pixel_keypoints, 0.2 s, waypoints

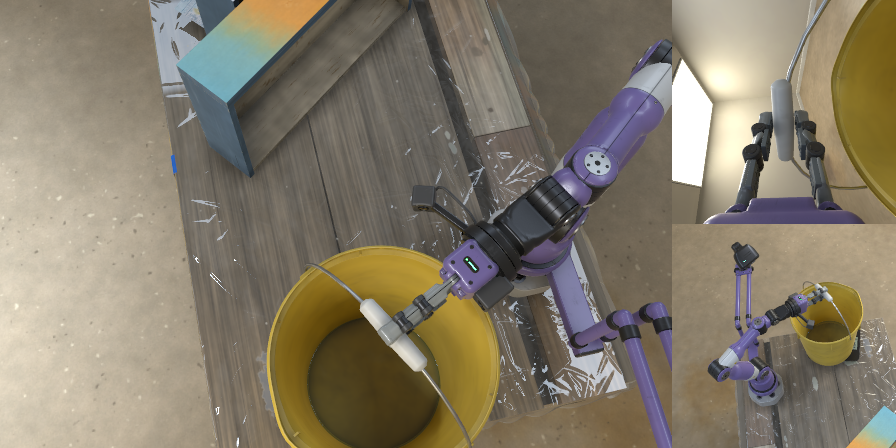R 60 109 670, -78 63 -4, 14 23 96, 22. Camera 1075, -1 -34 -94

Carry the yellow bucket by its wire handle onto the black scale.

R648548501555656496559661507
